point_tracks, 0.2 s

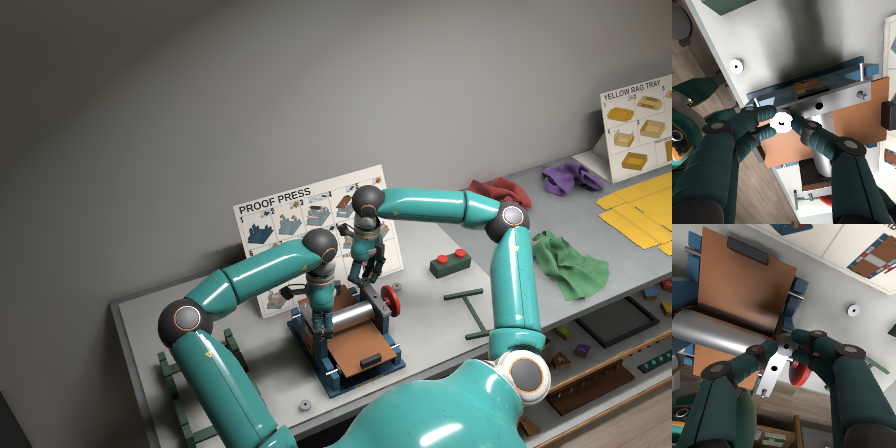R 70 133 1454, 0 77 63, 63 -49 60, 14, tips 0 -15 144, 12 15 145, -12 16 145. L -32 227 1341, 0 78 62, -10 -62 78, 14, tips 0 15 144, 12 -16 146, -12 -15 146. Base. Camera 1177, 0 -78 -63
0: (365.7, 240.9, 1.379)
1: (359.8, 282.7, 1.444)
2: (368.4, 275.0, 1.465)
3: (0.000, -0.015, 0.144)
4: (0.012, 0.015, 0.145)
5: (-0.012, 0.016, 0.145)
10: (319.6, 287.0, 1.266)
11: (320.0, 320.3, 1.354)
12: (321.3, 331.9, 1.328)
13: (0.000, 0.015, 0.144)
14: (0.012, -0.016, 0.146)
15: (-0.012, -0.015, 0.146)
base: (0.000, 0.000, 0.000)

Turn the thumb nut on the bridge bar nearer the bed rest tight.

0: (365.4, 240.4, 1.378)
1: (360.2, 279.4, 1.452)
2: (367.8, 277.1, 1.458)
3: (0.000, 0.009, 0.131)
4: (0.012, -0.004, 0.137)
5: (-0.012, -0.004, 0.137)
10: (320.8, 286.7, 1.265)
11: (323.5, 322.6, 1.347)
12: (319.8, 328.9, 1.333)
13: (0.000, -0.008, 0.132)
14: (0.012, 0.002, 0.138)
15: (-0.012, 0.002, 0.139)
